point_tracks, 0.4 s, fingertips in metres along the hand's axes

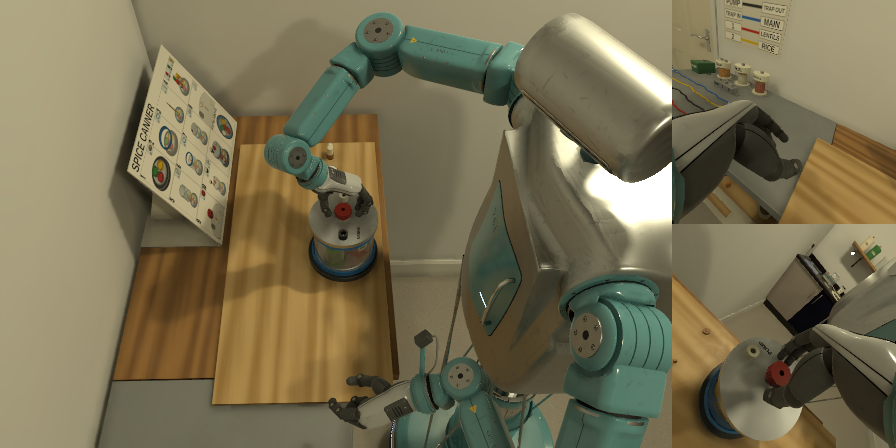R 16 -29 1310, 2 62 78, 99 -10 5, 49, tips 15 15 124, 24 79 125, 7 79 126. L 13 293 1076, -62 -6 78, 64 -61 47, 20, tips 15 -23 124, 15 -71 125, 7 -43 74. Base. Camera 1180, -1 -62 -79
0: (341.9, 170.1, 1.216)
1: (326.3, 210.7, 1.308)
2: (358.6, 207.6, 1.311)
3 thumb: (0.015, 0.015, 0.124)
4 index: (0.024, 0.079, 0.125)
5 middle: (0.007, 0.079, 0.126)
10: (390.5, 411.5, 0.983)
11: (349.8, 383.0, 1.086)
12: (335.5, 399.8, 1.067)
13 thumb: (0.015, -0.023, 0.124)
14 index: (0.015, -0.071, 0.125)
15 middle: (0.007, -0.043, 0.074)
base: (0.000, 0.000, 0.000)

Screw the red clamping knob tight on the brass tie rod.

0: (341.5, 170.2, 1.217)
1: (334.6, 216.6, 1.299)
2: (350.0, 201.5, 1.323)
3 thumb: (0.015, 0.023, 0.125)
4 index: (0.024, 0.069, 0.126)
5 middle: (0.007, 0.069, 0.126)
10: (390.5, 411.7, 0.983)
11: (349.9, 383.1, 1.086)
12: (335.5, 399.9, 1.067)
